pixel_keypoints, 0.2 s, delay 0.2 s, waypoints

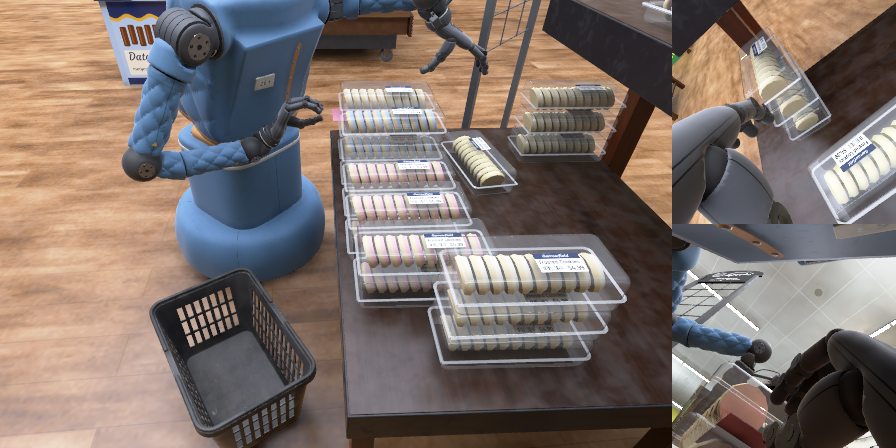R -52 -310 1207, 100 -2 3, 0 -78 -63, 16, tips 17 30 124, 25 63 124, 6 63 125, -14 64 121. L 314 -402 1165, -4 77 64, -99 6 -13, 96, tips 17 37 106, 32 -130 106, 6 -131 108, -21 -131 104. Camera 1144, 0 -78 -62

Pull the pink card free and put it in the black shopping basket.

R438338505481344502480330507t500500499i500500500m500500499r500500500 L625207501594277501635276501t500500500i500500501m500500500r500500500
